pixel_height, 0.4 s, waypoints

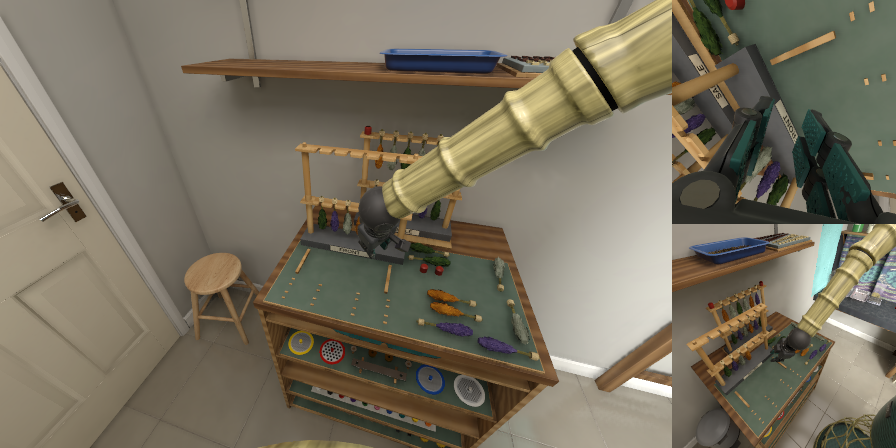R 107 482 544, 8 86 50, -81 35 -47, 32. Camera 647, 0 60 80, 100 0 0

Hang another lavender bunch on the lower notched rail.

R391270130466464492500
